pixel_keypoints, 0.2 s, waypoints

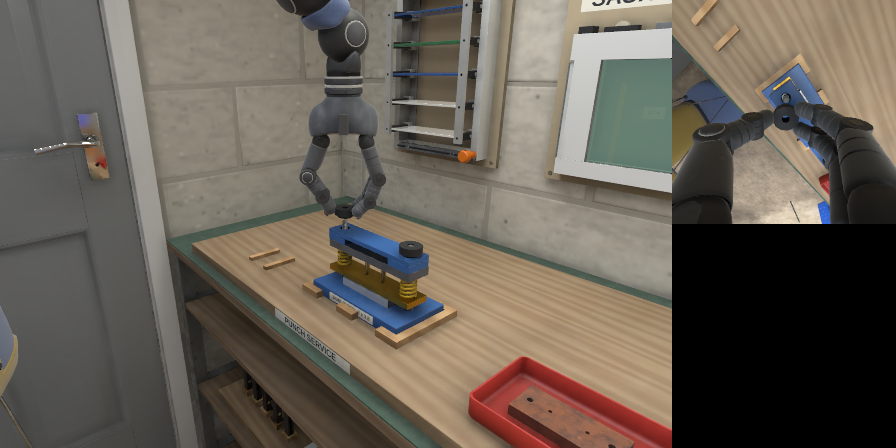R 13 -35 758, 1 94 33, 100 0 -3, 25, tips 0 -24 176, 15 23 177, -15 24 178. Camera 1170, -2 -94 -34

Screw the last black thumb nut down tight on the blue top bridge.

R507361517498467516516467516t500507497i500495499m500494498
